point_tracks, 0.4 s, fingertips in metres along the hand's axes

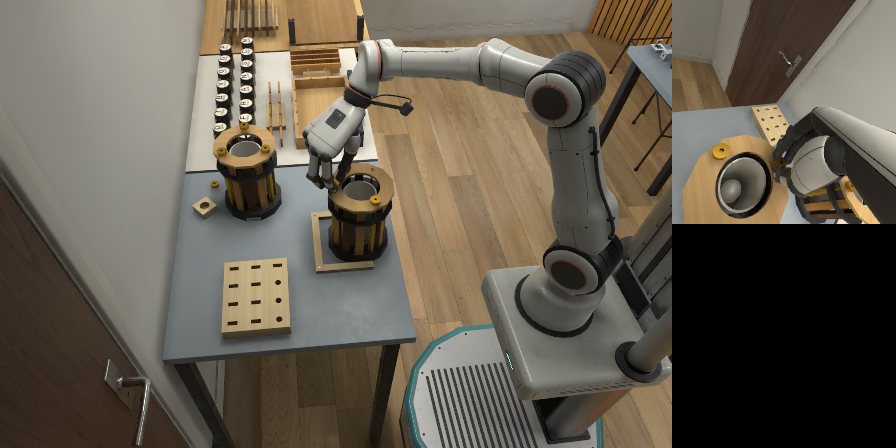R -1 -106 1247, -1 65 76, -75 50 -43, 11, tips 19 51 176, 35 82 178, 9 85 177, -14 59 80, -31 59 73. Base. Camera 1950, 0 -64 -77
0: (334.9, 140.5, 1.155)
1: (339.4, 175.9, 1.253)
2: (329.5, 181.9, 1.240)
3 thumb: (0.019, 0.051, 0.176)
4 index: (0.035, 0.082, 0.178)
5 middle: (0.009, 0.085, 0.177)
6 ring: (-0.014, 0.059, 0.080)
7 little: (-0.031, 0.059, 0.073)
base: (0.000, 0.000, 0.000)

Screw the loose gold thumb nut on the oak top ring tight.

0: (335.4, 140.9, 1.153)
1: (338.2, 177.6, 1.249)
2: (330.6, 180.3, 1.243)
3 thumb: (0.027, 0.082, 0.164)
4 index: (0.030, 0.067, 0.172)
5 middle: (0.009, 0.072, 0.171)
6 ring: (-0.015, 0.061, 0.078)
7 little: (-0.031, 0.060, 0.072)
